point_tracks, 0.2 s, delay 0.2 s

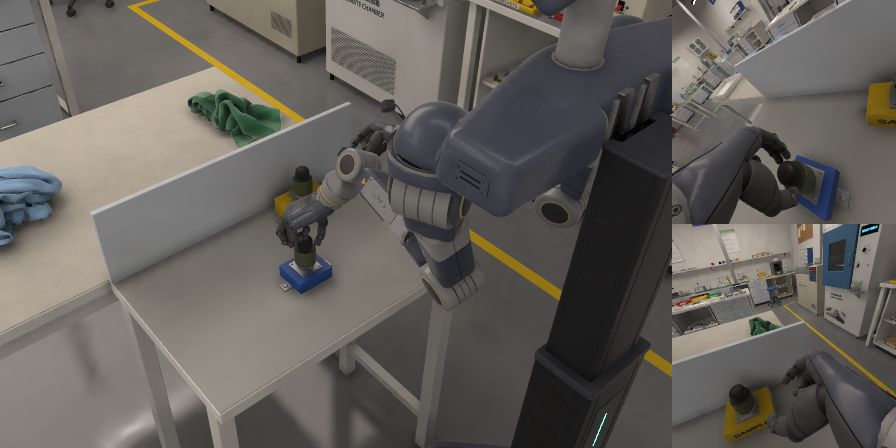R 42 -164 1663, -72 56 41, -6 -64 76, 29, tips 15 16 124, 15 77 125, 7 44 74, -10 40 66, -22 39 59. L -68 34 1527, 0 76 65, 100 2 -2, 40, tips 15 -19 124, 23 -74 125, 7 -75 125, -10 -41 66, -22 -39 60. Base. Camera 1119, 0 -76 -64
0: (391.1, 121.5, 1.613)
1: (353.7, 159.1, 1.644)
2: (352.0, 147.3, 1.681)
3: (0.015, 0.016, 0.124)
4: (0.015, 0.077, 0.125)
5: (0.007, 0.044, 0.074)
6: (-0.010, 0.040, 0.066)
7: (-0.022, 0.039, 0.059)
10: (301.8, 195.2, 1.449)
11: (317.3, 239.1, 1.527)
12: (289.6, 238.6, 1.528)
13: (0.015, -0.019, 0.124)
14: (0.023, -0.074, 0.125)
15: (0.007, -0.075, 0.125)
16: (-0.010, -0.041, 0.066)
17: (-0.022, -0.039, 0.060)
base: (0.000, 0.000, 0.000)

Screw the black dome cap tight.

0: (391.2, 121.4, 1.614)
1: (353.8, 159.1, 1.644)
2: (352.1, 147.3, 1.682)
7: (-0.021, 0.039, 0.059)
10: (302.5, 195.0, 1.451)
11: (313.6, 232.2, 1.546)
12: (294.3, 245.9, 1.511)
16: (-0.010, -0.041, 0.065)
17: (-0.022, -0.039, 0.059)
